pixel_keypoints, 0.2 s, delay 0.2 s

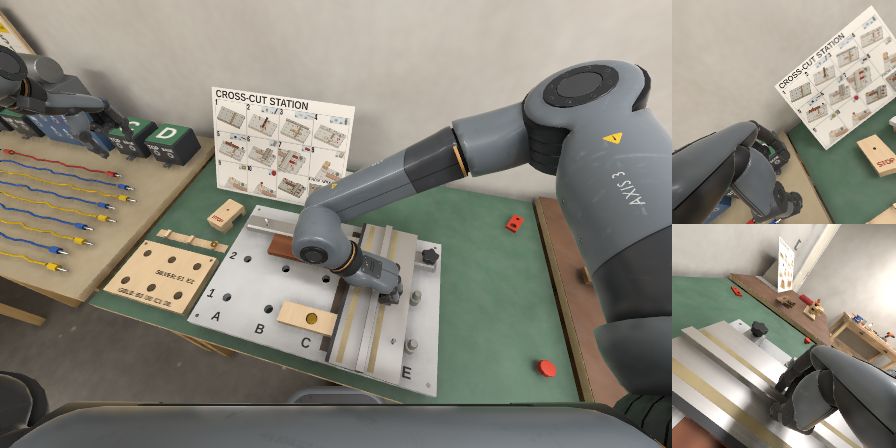R 90 132 562, 8 56 83, 97 15 -19, 13, tips 18 32 123, 25 62 125, 6 61 125, -14 60 121. L -500 -182 584, 1 60 80, -28 77 -58, 28, tips 17 -16 123, 26 -77 125, 6 -44 75, -13 -40 66. Base. Head 0 53. Camera 622, 0 -60 -80

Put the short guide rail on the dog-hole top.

R545538452529576464554582456t500490500i501509499m500509500r499509500 L235298500t500500500i500499500m500500500r500500500 B500500500 E501500
